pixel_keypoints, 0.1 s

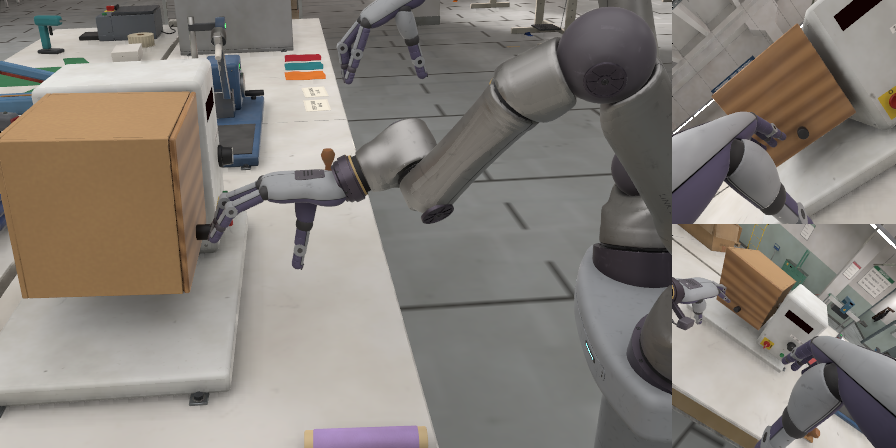R 83 -257 1212, 3 91 42, -100 5 -4, 106, tips 16 -12 136, 28 115 137, 6 116 138, -18 116 134. L -110 27 1013, -47 81 35, 88 40 26, 106, tips 17 12 136, 28 -115 137, 5 -115 138, -18 -116 134. Camera 1451, -3 -91 -42

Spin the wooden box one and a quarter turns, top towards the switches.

R547164500 L470353472467491473387430470t500500500i500500500m500500500r500500500
